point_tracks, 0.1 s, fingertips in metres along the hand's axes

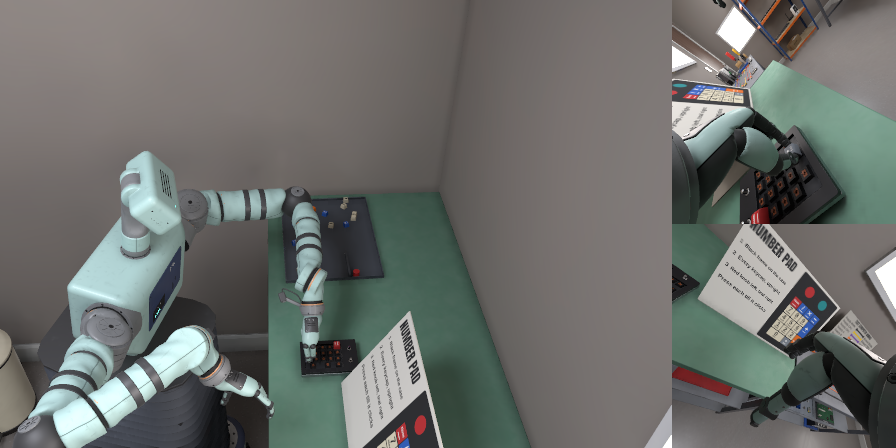R -184 375 1280, -3 77 63, 98 15 -14, 81, tips 13 -10 103, 18 89 104, 3 90 105. L -70 344 1620, -2 81 59, -9 -58 81, 3, tips 12 -29 104, 13 -50 105, 5 -38 53. Camera 1331, 3 -77 -63
0: (242.0, 368.6, 1.204)
1: (222.6, 400.2, 1.287)
2: (269.4, 409.8, 1.273)
3 thumb: (0.013, -0.010, 0.103)
4 index: (0.018, 0.089, 0.104)
5 middle: (0.003, 0.090, 0.105)
10: (307.6, 322.0, 1.550)
11: (307.8, 351.8, 1.629)
12: (308.3, 358.3, 1.611)
13 thumb: (0.012, -0.029, 0.104)
14 index: (0.013, -0.050, 0.105)
15 middle: (0.005, -0.038, 0.053)

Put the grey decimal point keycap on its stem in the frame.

0: (242.9, 369.1, 1.203)
1: (223.3, 400.6, 1.287)
2: (270.1, 410.2, 1.273)
10: (308.0, 324.4, 1.555)
11: (308.1, 354.1, 1.634)
12: (308.5, 360.0, 1.618)
13 thumb: (0.016, -0.055, 0.091)
14 index: (0.018, -0.025, 0.091)
